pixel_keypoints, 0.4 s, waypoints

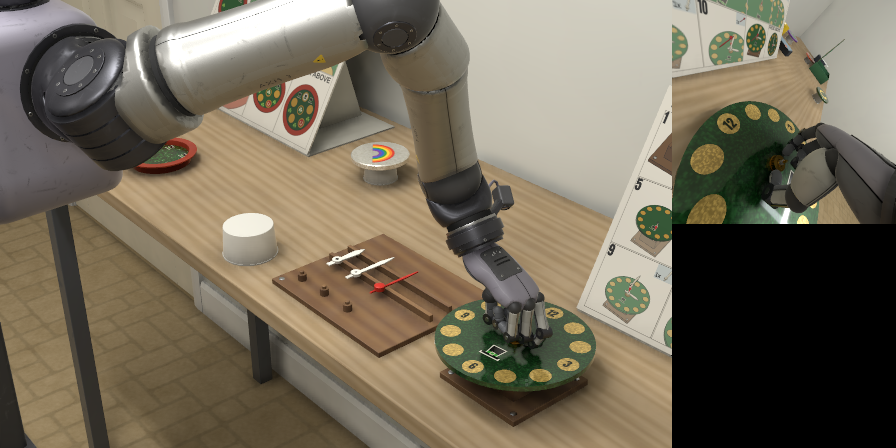R 201 132 1208, 4 89 46, 60 35 -72, 13, tips 14 21 90, 14 57 91, 6 36 61, -8 34 55. Base. Camera 747, -4 -88 -47

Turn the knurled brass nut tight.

R681531499660668492694671507t499500501i500500500m500500501r500500500 B500500500
